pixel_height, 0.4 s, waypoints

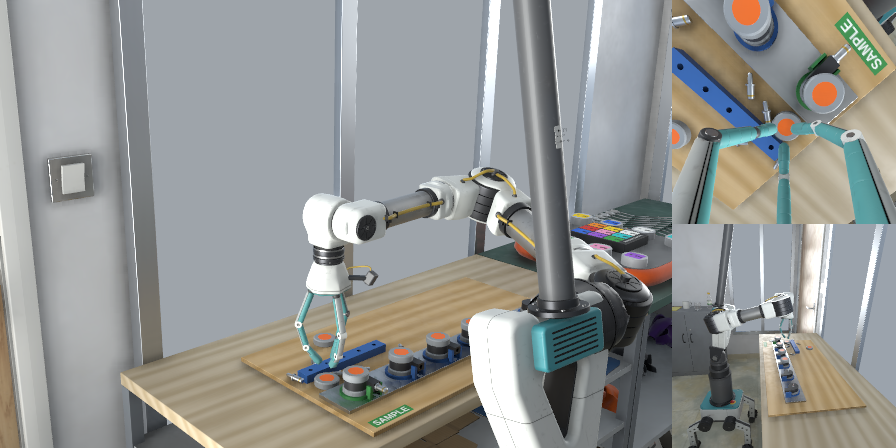R -9 674 1380, 0 100 0, -54 1 -84, 22, tips 0 -17 199, 15 9 200, -15 9 200. Base. Camera 742, 0 28 96, 100 -1 0

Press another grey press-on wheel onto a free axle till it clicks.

R326359066500500501499t500501500i500500500m500500500 B500500500
